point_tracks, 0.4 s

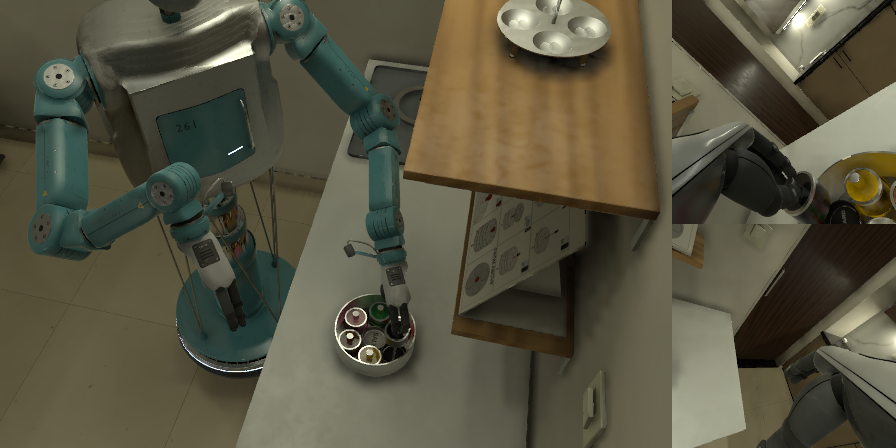R -194 128 1091, 2 63 78, 47 68 -56, 96, tips 15 -12 123, 21 106 124, 4 106 125. L 131 220 1348, 10 85 52, -20 -50 84, 8, tips 15 -35 124, 21 -58 125, 4 -57 126. Base. Camera 1319, -2 -63 -78
0: (213.1, 255.8, 0.998)
1: (212.9, 271.7, 1.124)
2: (237.3, 320.9, 1.059)
3: (0.015, -0.012, 0.123)
4: (0.021, 0.106, 0.124)
5: (0.004, 0.106, 0.125)
10: (392.3, 279.8, 1.285)
11: (393.2, 319.9, 1.359)
12: (396.7, 328.0, 1.336)
13: (0.015, -0.035, 0.124)
14: (0.021, -0.058, 0.125)
15: (0.004, -0.057, 0.126)
base: (0.000, 0.000, 0.000)

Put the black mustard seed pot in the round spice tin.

0: (213.1, 255.5, 0.998)
1: (212.9, 271.4, 1.124)
2: (237.3, 320.6, 1.059)
10: (391.5, 284.0, 1.285)
11: (392.7, 325.1, 1.355)
12: (395.2, 330.9, 1.339)
13: (0.016, -0.048, 0.120)
14: (0.020, -0.049, 0.122)
15: (0.004, -0.053, 0.124)
